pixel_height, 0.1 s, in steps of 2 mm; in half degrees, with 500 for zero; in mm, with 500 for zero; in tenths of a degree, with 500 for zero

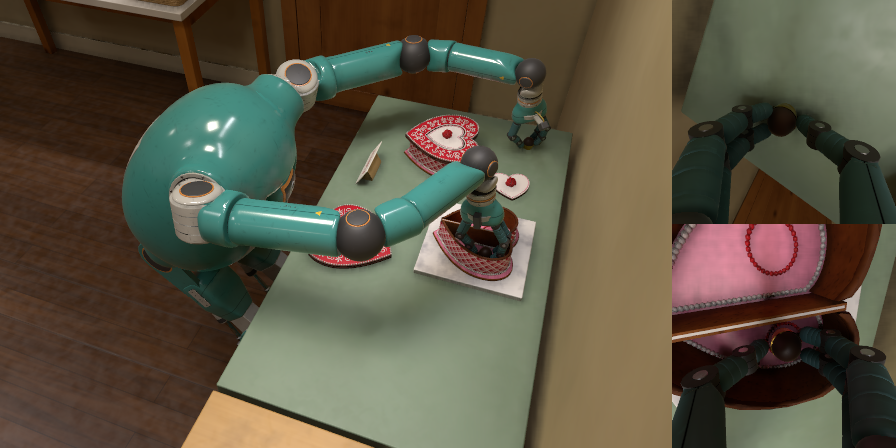R 311 993 850, 18 98 -13, 89 -22 -39, 30, tips 0 -24 146, 12 23 147, -12 23 147. L 504 1012 1259, 21 97 12, -94 23 -23, 22, tips 0 20 147, 12 -19 147, -12 -19 148. Base. Camera 1838, -1 73 69, 100 2 0

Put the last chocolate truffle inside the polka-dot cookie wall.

R483249423500500500502t500500500i500501500m500501500 L527139413500500500484t500493497i500504498m500505498 B500500500
